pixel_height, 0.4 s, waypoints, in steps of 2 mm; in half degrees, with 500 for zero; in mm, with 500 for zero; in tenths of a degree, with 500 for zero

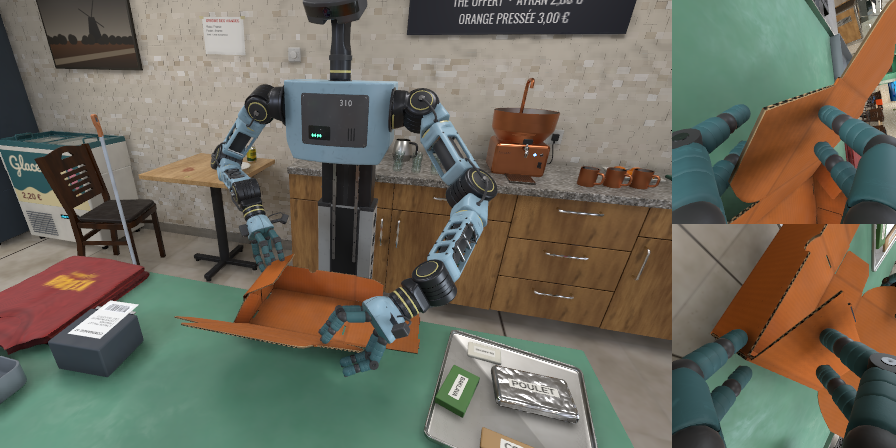R -168 483 808, 38 72 -58, 35 -69 -63, 59, tips 19 -38 131, 19 38 131, -19 38 131, -19 -38 131. L 10 473 483, -83 48 -30, -55 -80 24, 56, tips 18 36 131, 19 -36 131, -19 -36 131, -19 36 131. Base. Camera 1364, 1 41 91, 100 -2 0

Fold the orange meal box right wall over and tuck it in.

R271262440500500500496t500500500i500497500m500500500r500501501 L333330458472536488501t500500500i500500500m500500500r500500500 B500500500
